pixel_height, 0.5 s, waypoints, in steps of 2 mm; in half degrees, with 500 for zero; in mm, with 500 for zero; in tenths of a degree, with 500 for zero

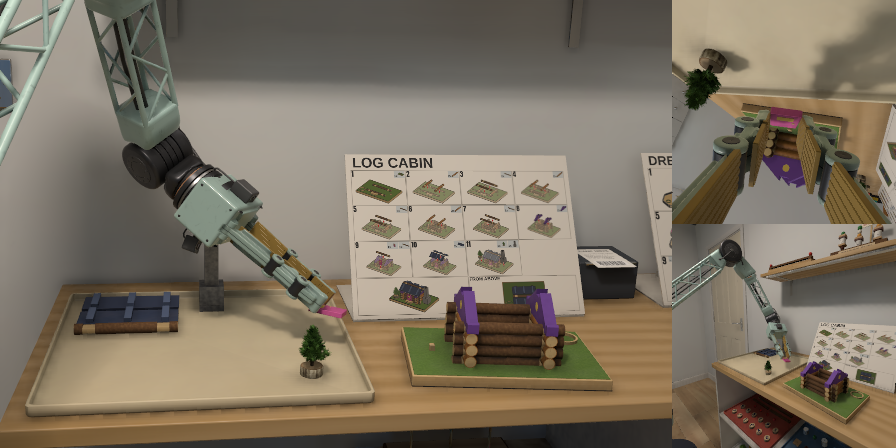R -20 444 1280, 77 57 -29, 27 13 95, 31. Base. Camera 1355, 1 25 97, 100 -3 0

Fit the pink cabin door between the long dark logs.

R358270468466459543492 B500500500
